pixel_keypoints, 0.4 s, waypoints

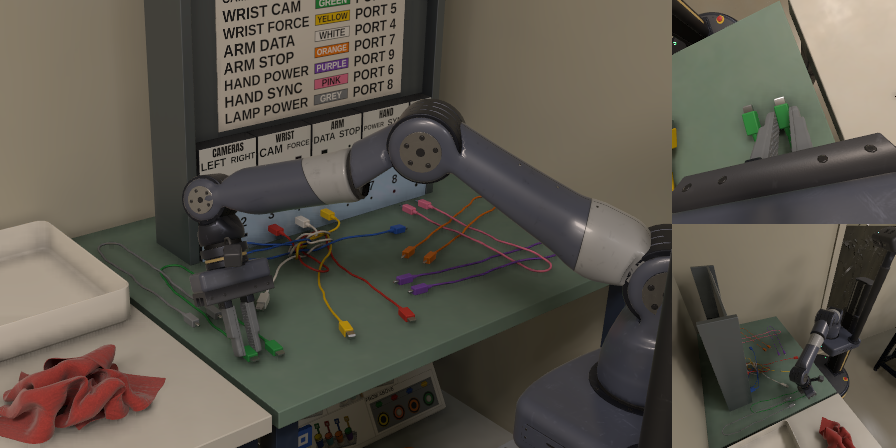R -131 179 1506, 23 97 2, -84 20 -50, 16. Base. Camera 795, 2 -91 -40

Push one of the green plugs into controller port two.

R389524493414640491402646496 B500500500
